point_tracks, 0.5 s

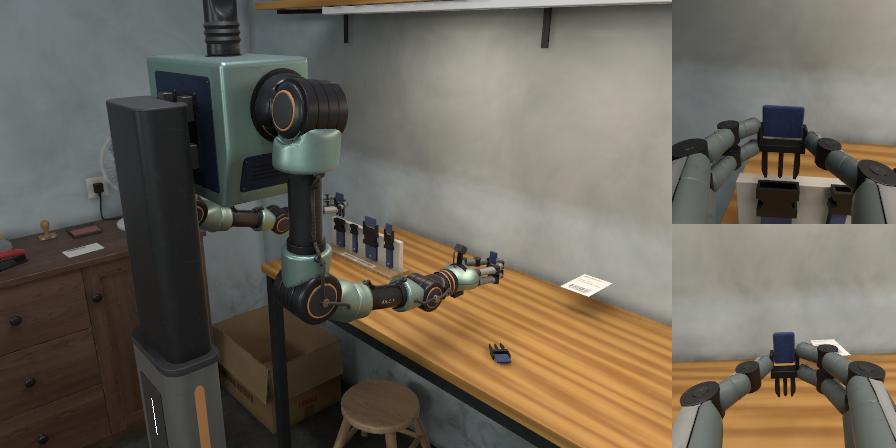R 368 96 1391, 78 -22 58, 62 24 -74, 21, tips 0 -19 145, 12 19 146, -12 19 146. L 7 -67 1851, 77 -23 59, 64 24 -73, 39, tips 0 26 144, 12 -30 146, -12 -30 146. Base. Camera 724, -2 -94 -33
0: (455.9, 276.7, 1.321)
1: (482.1, 260.5, 1.406)
2: (496.1, 265.5, 1.376)
3: (0.000, -0.019, 0.145)
4: (0.012, 0.019, 0.146)
5: (-0.012, 0.019, 0.146)
10: (306.9, 210.1, 1.780)
11: (343.0, 203.9, 1.829)
12: (331.2, 199.9, 1.873)
13: (0.000, 0.026, 0.144)
14: (0.012, -0.030, 0.146)
15: (-0.012, -0.030, 0.146)
base: (0.000, 0.000, 0.000)

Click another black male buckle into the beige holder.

0: (455.8, 276.7, 1.321)
1: (484.5, 261.3, 1.401)
2: (493.5, 264.6, 1.381)
3: (0.000, 0.012, 0.129)
4: (0.012, -0.009, 0.133)
5: (-0.012, -0.007, 0.134)
10: (306.5, 214.8, 1.784)
11: (341.0, 208.2, 1.840)
12: (332.0, 205.2, 1.872)
13: (0.000, -0.005, 0.131)
14: (0.012, -0.002, 0.137)
15: (-0.012, -0.001, 0.137)
